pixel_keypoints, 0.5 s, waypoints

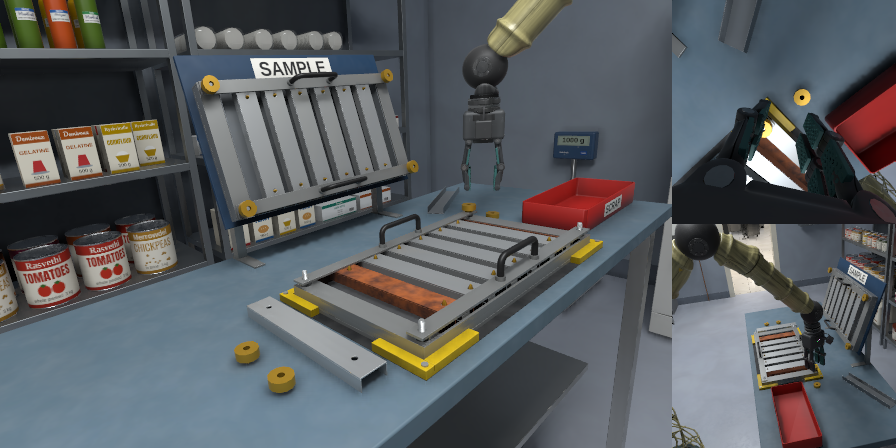R 318 -95 910, 8 95 29, 95 2 -32, 46. Base. Camera 295, -8 -95 -29

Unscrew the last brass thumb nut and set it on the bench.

R634344477626427501641434454 B500500500
